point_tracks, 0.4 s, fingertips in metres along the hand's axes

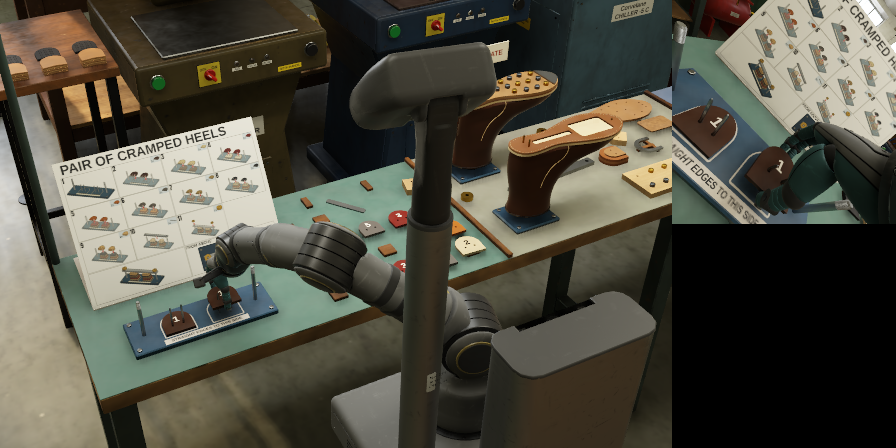R -226 138 1664, 2 81 59, -43 -52 74, 56, tips 13 4 104, 18 73 105, 3 73 105. Base. Camera 1133, -2 -81 -59
0: (214.3, 244.4, 1.594)
1: (226.9, 304.4, 1.636)
2: (214.0, 281.8, 1.692)
3 thumb: (0.013, 0.004, 0.104)
4 index: (0.018, 0.073, 0.105)
5 middle: (0.003, 0.073, 0.105)
base: (0.000, 0.000, 0.000)

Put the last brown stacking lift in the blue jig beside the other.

0: (215.6, 255.5, 1.609)
1: (228.1, 314.6, 1.652)
2: (215.3, 291.9, 1.708)
3 thumb: (0.013, 0.005, 0.105)
